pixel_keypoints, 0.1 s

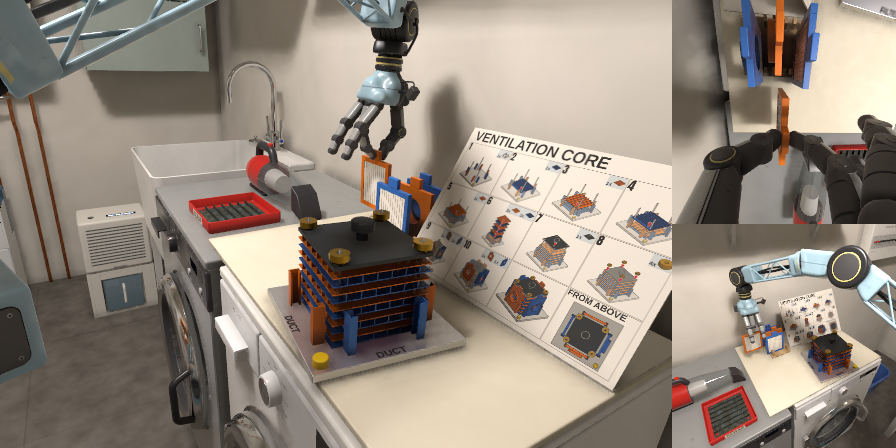R 98 -172 1027, -10 94 33, -86 8 -50, 3, tips 0 -13 175, 30 103 172, 0 13 177, -30 103 172. Base. Camera 402, 3 -93 -36

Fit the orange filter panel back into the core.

R549277483544359482539359485t500520490i500492503m500469483r500493503 B500500500
